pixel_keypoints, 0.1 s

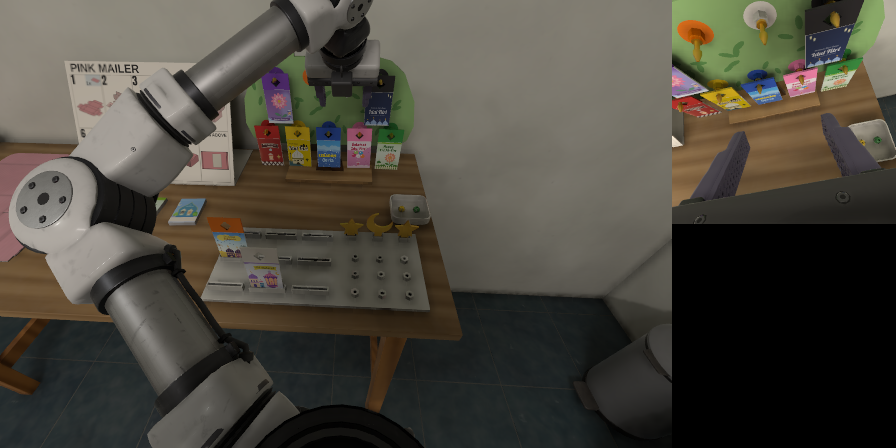R 15 -236 551, 5 14 99, 100 3 -5, 69. Base. Camera 1241, 0 -72 -69

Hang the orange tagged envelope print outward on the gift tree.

R475266459460333468509333467
